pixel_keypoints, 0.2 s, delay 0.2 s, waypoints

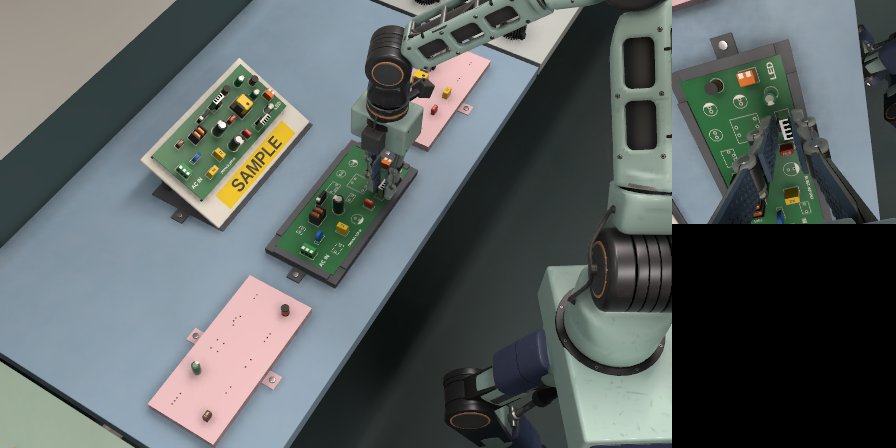R 77 -68 1422, 0 59 81, 85 42 -31, 18. Base. Camera 1158, 0 -59 -81

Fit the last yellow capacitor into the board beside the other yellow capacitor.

R562317489543389489572400490 B500500500
